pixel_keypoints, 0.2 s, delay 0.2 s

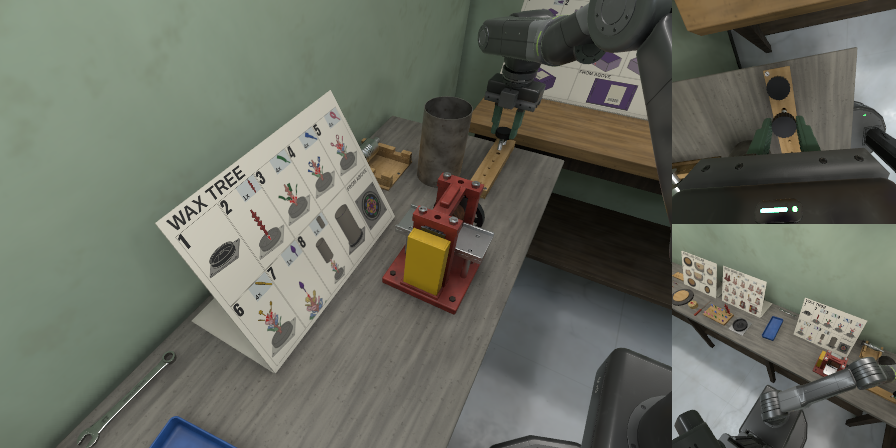R 398 -222 978, 5 72 69, 79 39 -47, 34. Camera 626, -5 -72 -69

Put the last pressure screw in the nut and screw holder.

R678289502657356500675365504
